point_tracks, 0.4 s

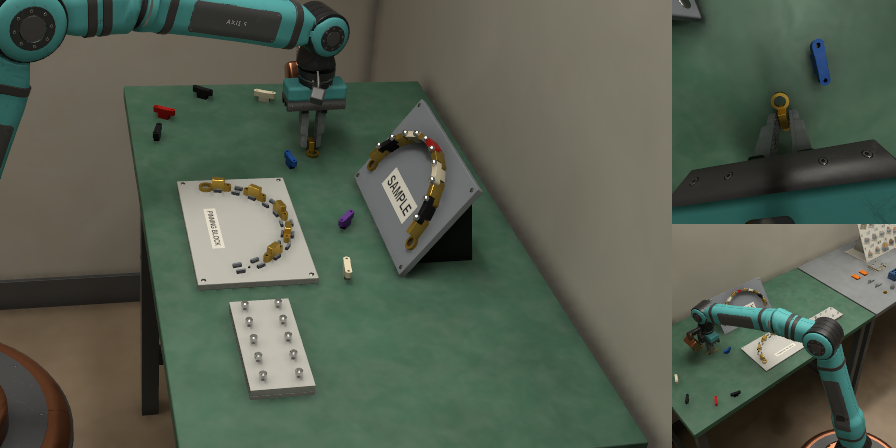R -49 -159 2116, -9 84 53, -96 7 -28, 16. Camera 1027, 9 -84 -54
0: (314.4, 81.1, 2.052)
1: (318.5, 138.3, 2.121)
2: (299.9, 139.3, 2.111)

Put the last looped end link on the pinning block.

0: (315.1, 78.3, 2.048)
1: (315.1, 135.9, 2.115)
2: (304.7, 136.5, 2.109)
